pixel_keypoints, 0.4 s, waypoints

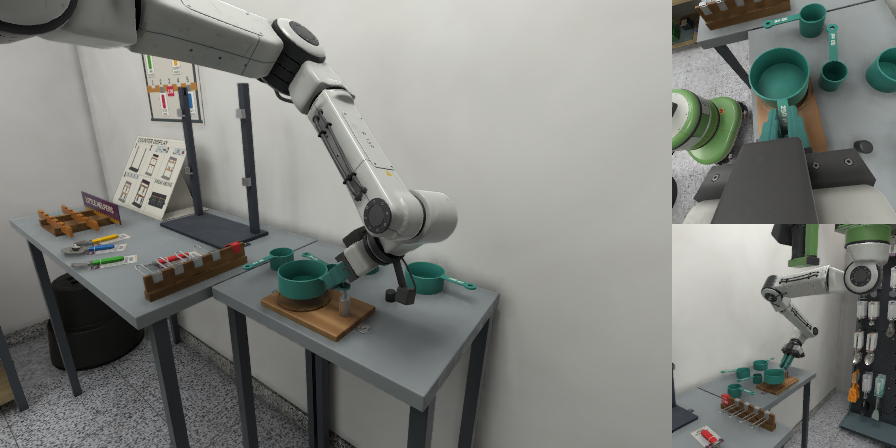R -2 99 664, -57 49 66, 63 -25 74, 15. Base. Camera 388, -1 -95 -32

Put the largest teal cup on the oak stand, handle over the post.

R539553510495595518501589501 B500500500
